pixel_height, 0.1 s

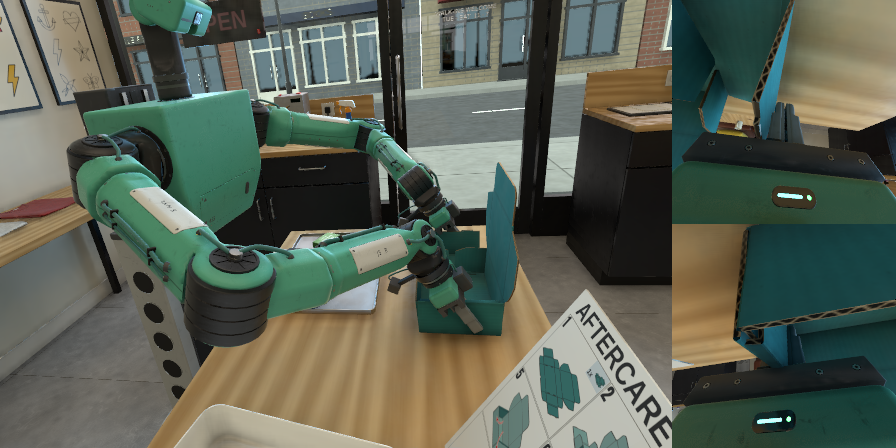R 217 498 638, 54 83 -12, 22 0 98, 9. L 286 483 955, 55 82 -12, 21 0 98, 1. Base. Camera 525, -4 38 92, 99 11 0

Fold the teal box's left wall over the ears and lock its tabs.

R475325020499500496497 L462231079500501499524 B500500500
